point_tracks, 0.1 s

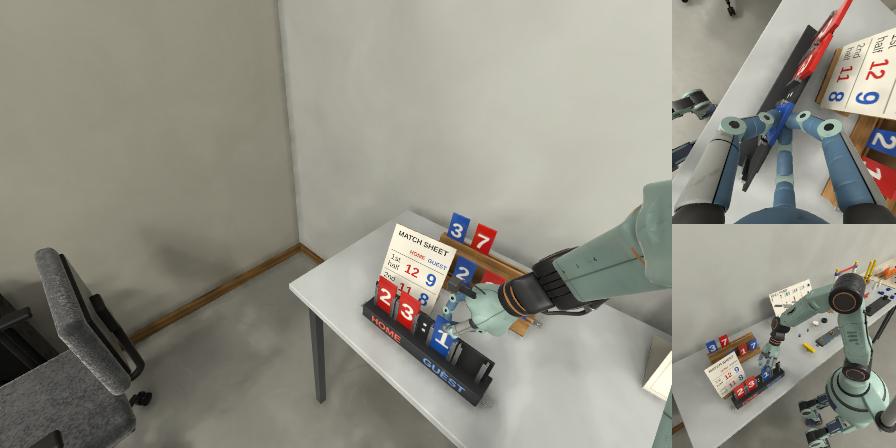R 238 209 617, -41 52 75, 68 -37 63, 3, tips 0 -12 146, 6 5 145, -7 5 144. Base. Camera 667, 0 -81 -58
0: (495.5, 305.1, 0.526)
1: (446.0, 325.8, 0.609)
2: (450.8, 319.4, 0.624)
3: (0.000, -0.012, 0.146)
4: (0.006, 0.005, 0.145)
5: (-0.007, 0.005, 0.144)
base: (0.000, 0.000, 0.000)

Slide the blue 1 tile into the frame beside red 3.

0: (496.4, 303.2, 0.524)
1: (446.5, 324.2, 0.607)
2: (451.3, 318.0, 0.621)
3: (0.000, -0.013, 0.146)
4: (0.007, 0.006, 0.145)
5: (-0.008, 0.006, 0.144)
